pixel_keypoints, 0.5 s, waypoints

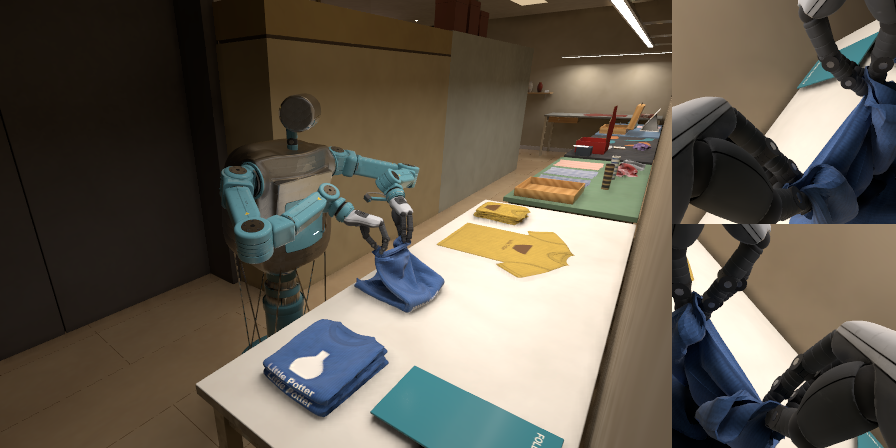R 130 75 1158, 33 92 20, 87 -21 -44, 0, tips 14 45 122, 22 55 125, 3 54 125. L 220 45 1237, 12 99 2, -29 2 96, 0, tips 16 -36 125, 22 -51 126, 7 -49 126. Base. Camera 1413, -1 -94 -34

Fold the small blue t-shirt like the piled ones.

R526486513535541512541540512t505525487i498482491m502489494 L559470512562524511565525511t503465484i497524488m498512492 B500500500
